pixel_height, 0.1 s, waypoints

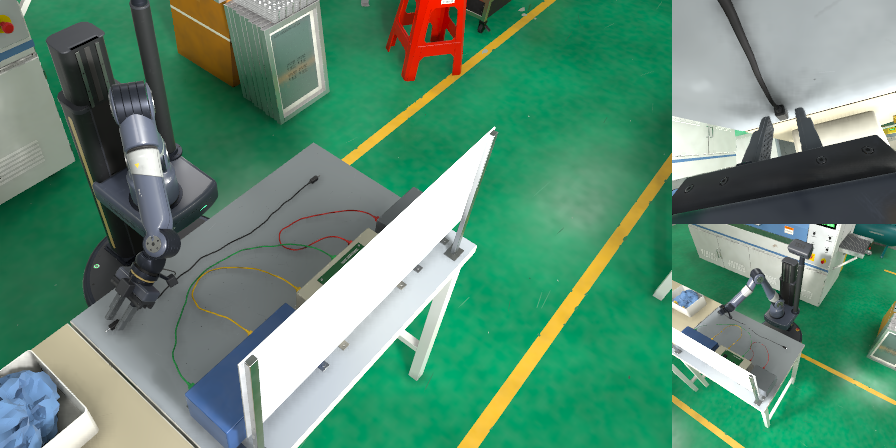R -453 1322 793, -50 68 -54, 74 1 -67, 31. Base. Camera 1345, 5 76 65, 100 -6 0

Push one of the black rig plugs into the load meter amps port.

R115320019500499500500
